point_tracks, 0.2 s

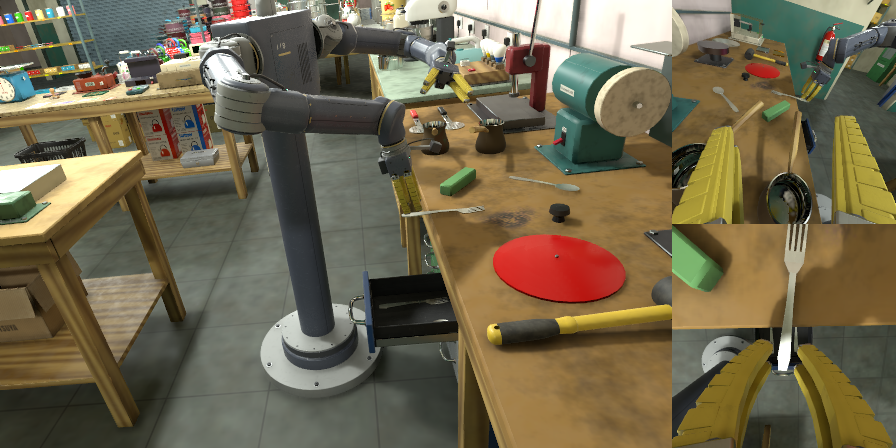R 197 -48 1179, 34 84 42, -13 48 -87, 30. L 347 -410 1444, -8 72 -69, -98 -19 -8, 110. Camera 885, -12 -88 -46
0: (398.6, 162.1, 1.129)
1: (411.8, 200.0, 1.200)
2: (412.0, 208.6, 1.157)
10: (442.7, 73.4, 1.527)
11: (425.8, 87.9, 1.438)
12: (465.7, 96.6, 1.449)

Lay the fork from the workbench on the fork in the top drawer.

0: (398.9, 169.0, 1.138)
1: (412.1, 206.2, 1.208)
2: (412.3, 214.9, 1.166)
